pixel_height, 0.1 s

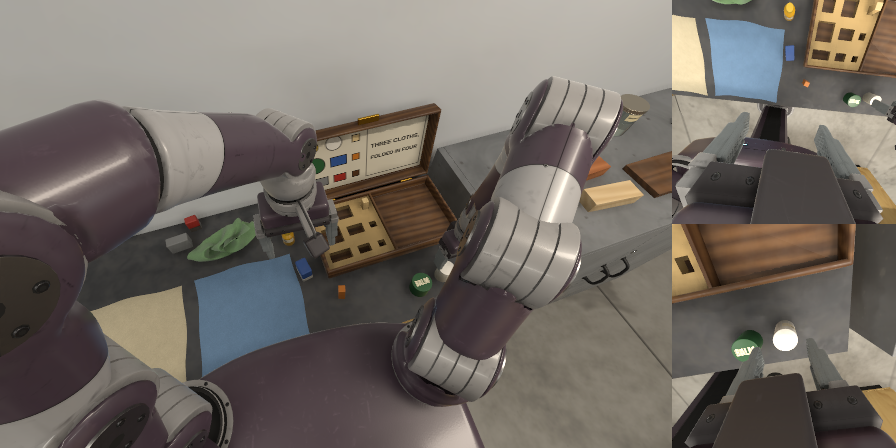R 293 734 365, 0 100 1, 95 0 32, 62. L -61 478 271, 0 100 0, 97 0 25, 94. Base. Head -14 57. Camera 834, 0 84 54, 100 0 0

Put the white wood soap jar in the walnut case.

R447263072500500499500 L299241356 B500500500
